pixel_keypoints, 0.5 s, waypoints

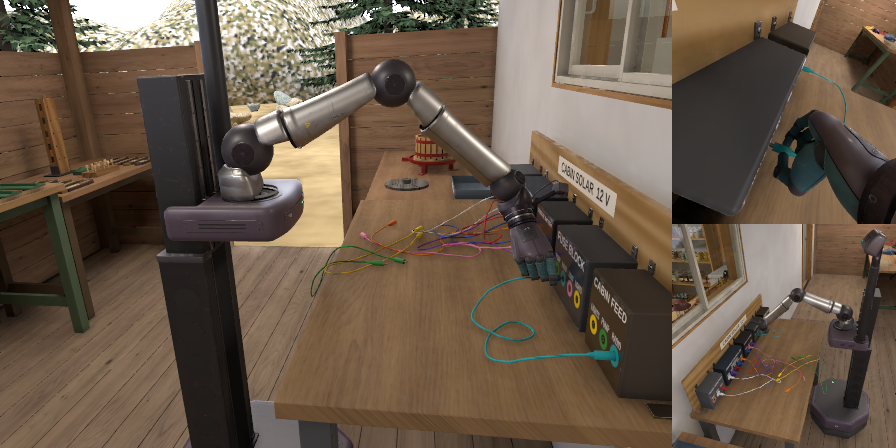R 464 127 1019, 38 90 23, -18 32 -93, 1, tips 18 35 106, 19 57 107, 7 45 63, -10 43 56, -22 42 51. Base. Camera 1309, -5 -95 -32

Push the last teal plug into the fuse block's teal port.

R704509502718581499721585505t504526483i506476481m500500500r500500499l501499501 B500500500
